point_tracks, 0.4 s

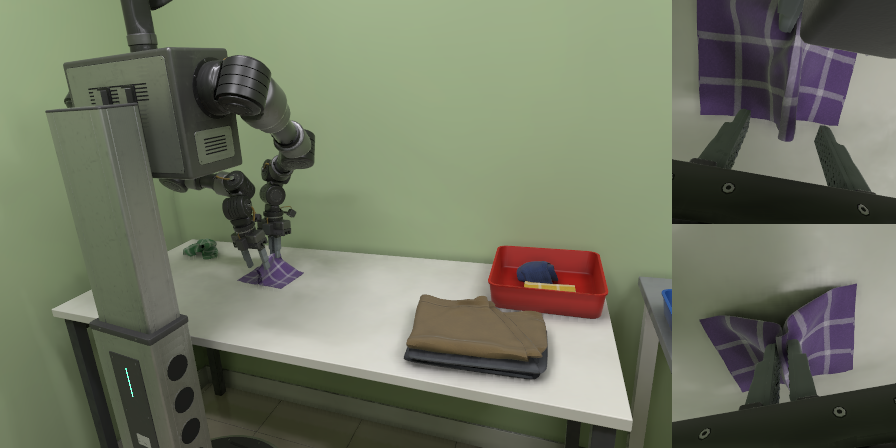R -211 104 1614, 2 98 20, 87 8 -48, 10. L -257 134 1535, 25 89 38, 82 2 -57, 66. Base. Camera 636, -8 -95 -30
0: (272.7, 219.1, 1.590)
1: (270.8, 252.6, 1.621)
2: (277.8, 253.5, 1.607)
10: (245.6, 231.4, 1.489)
11: (266.8, 264.4, 1.511)
12: (248.0, 262.6, 1.560)
base: (0.000, 0.000, 0.000)

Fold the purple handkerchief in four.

0: (272.7, 219.1, 1.590)
1: (271.3, 252.6, 1.620)
2: (277.3, 253.4, 1.608)
10: (250.0, 242.2, 1.499)
11: (269.4, 275.1, 1.529)
12: (249.3, 272.0, 1.572)
